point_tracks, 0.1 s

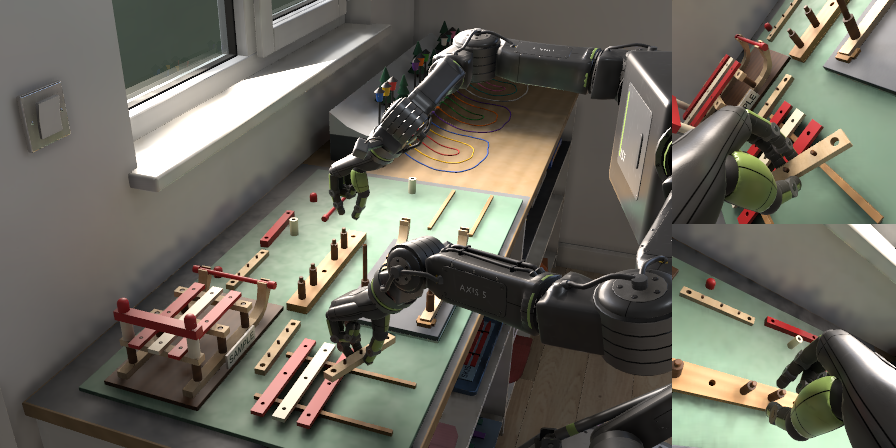R 24 -26 1429, -1 90 43, -79 -28 54, 7, tips 15 30 124, 15 63 126, 6 43 74, -10 41 66, -21 39 59. L 38 194 1137, -2 91 42, 73 30 -61, 13, tips 15 -33 124, 24 -61 125, 6 -61 125, -9 -40 59, -21 -39 53. Base. Camera 763, -2 -89 -46
0: (348.8, 149.9, 1.377)
1: (353.2, 211.4, 1.422)
2: (341.6, 207.6, 1.437)
3: (0.015, 0.030, 0.124)
4: (0.015, 0.063, 0.126)
5: (0.006, 0.043, 0.074)
6: (-0.010, 0.041, 0.066)
7: (-0.021, 0.039, 0.059)
10: (362.6, 281.7, 1.087)
11: (368.3, 355.5, 1.127)
12: (351.8, 346.7, 1.148)
13: (0.015, -0.033, 0.124)
14: (0.024, -0.061, 0.125)
15: (0.006, -0.061, 0.125)
16: (-0.009, -0.040, 0.059)
17: (-0.021, -0.039, 0.053)
base: (0.000, 0.000, 0.000)

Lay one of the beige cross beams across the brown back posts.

0: (343.5, 152.4, 1.415)
1: (349.0, 211.7, 1.462)
2: (337.9, 207.9, 1.477)
4: (0.015, 0.062, 0.126)
6: (-0.010, 0.041, 0.065)
10: (367.5, 264.3, 1.102)
11: (369.2, 336.3, 1.146)
12: (360.8, 330.4, 1.160)
13: (0.017, -0.050, 0.118)
14: (0.023, -0.052, 0.122)
15: (0.005, -0.053, 0.122)
16: (-0.010, -0.040, 0.057)
17: (-0.021, -0.040, 0.053)
